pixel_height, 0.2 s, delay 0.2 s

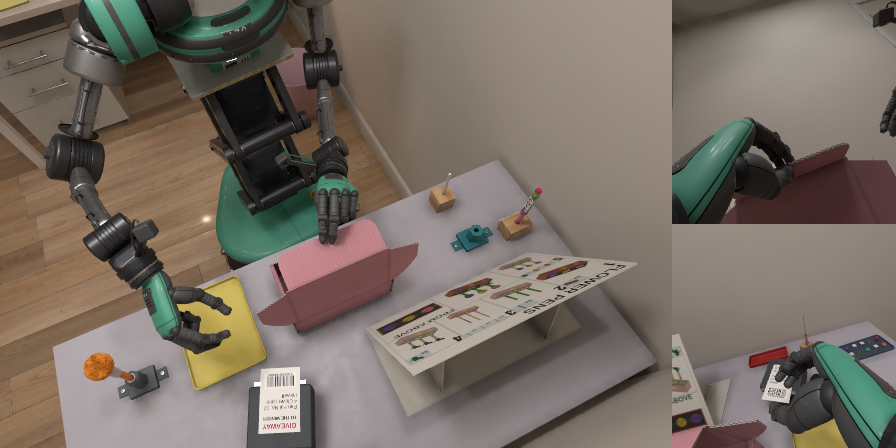R -221 718 199, 77 64 -1, -2 1 -100, 25, tips 15 27 124, 24 67 125, 6 67 125, -10 40 66, -21 39 59. L -47 720 356, -3 33 -94, -16 93 33, 0, tips 15 -43 122, 22 -56 124, 6 -57 124, -10 -43 56, -22 -42 51. Camera 950, -4 88 47, 100 4 0

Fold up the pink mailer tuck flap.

R222322231500500500499t500500500i500499500m500500500r500500500l500500501 L329239259535501516500t500501500i500500499m500499500r500500500l501501501
